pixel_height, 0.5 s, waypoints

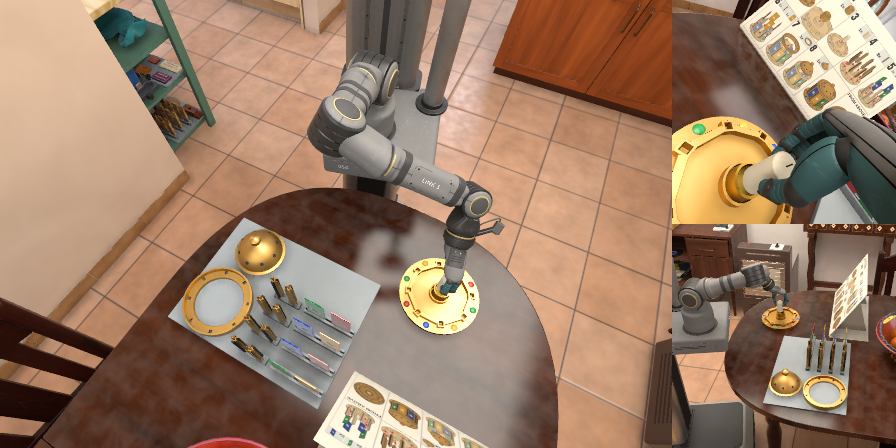R 244 816 304, 0 100 -1, -28 -1 -96, 23, tips 12 19 104, 17 55 106, 4 55 105. Base. Camera 918, -2 87 49, 100 2 0

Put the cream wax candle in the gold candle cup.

R447283096500500500485t501514497i500491497m500495498
